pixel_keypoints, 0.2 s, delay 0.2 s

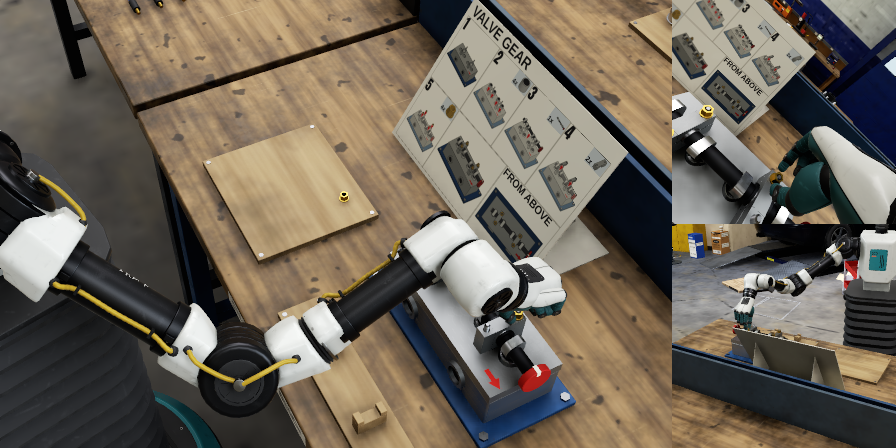R 261 122 1280, 7 60 80, 79 -52 32, 8, tips 15 31 125, 15 63 126, 6 43 74, -10 41 66, -21 39 60. Base. Camera 1197, 0 -64 -76

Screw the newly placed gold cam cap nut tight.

R690555500676632501686620499t500505500i501493500m500500499l500500500 B500500500
